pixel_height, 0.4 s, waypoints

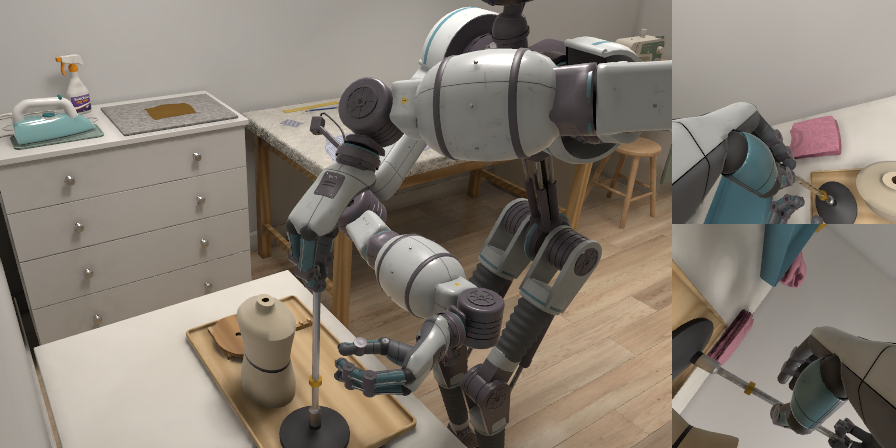R 39 656 748, -100 -1 9, -9 0 -100, 32, tips 21 32 153, 30 84 155, 6 84 154. L -14 491 751, 1 100 1, 53 -1 84, 0, tips 24 -48 153, 33 -64 154, 9 -69 154. Camera 833, 1 48 88, 100 -3 0

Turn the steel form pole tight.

R347360177500500500501t500501500i500500500m500500500 L316274341501582503501t497491497i499503499m500503498
